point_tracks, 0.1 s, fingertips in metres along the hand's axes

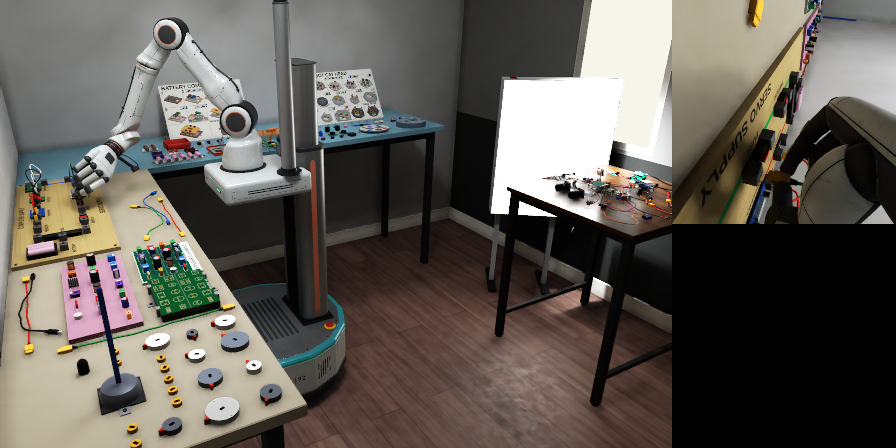R -886 -103 1842, -74 65 -18, 47 30 -83, 1, tips 25 51 154, 26 81 156, 9 64 89, -14 61 80, -31 59 72. Base. Camera 1516, -2 -92 -39
0: (102.5, 170.5, 1.863)
1: (73.4, 192.0, 1.850)
2: (73.8, 193.5, 1.833)
3 thumb: (0.025, 0.051, 0.154)
4 index: (0.026, 0.081, 0.156)
5 middle: (0.009, 0.064, 0.089)
6 ring: (-0.014, 0.061, 0.080)
7 little: (-0.031, 0.059, 0.072)
base: (0.000, 0.000, 0.000)

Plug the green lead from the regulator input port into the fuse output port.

0: (102.4, 170.7, 1.864)
1: (73.6, 192.6, 1.850)
2: (74.0, 194.1, 1.834)
3 thumb: (0.026, 0.067, 0.145)
4 index: (0.029, 0.066, 0.147)
6 ring: (-0.014, 0.061, 0.079)
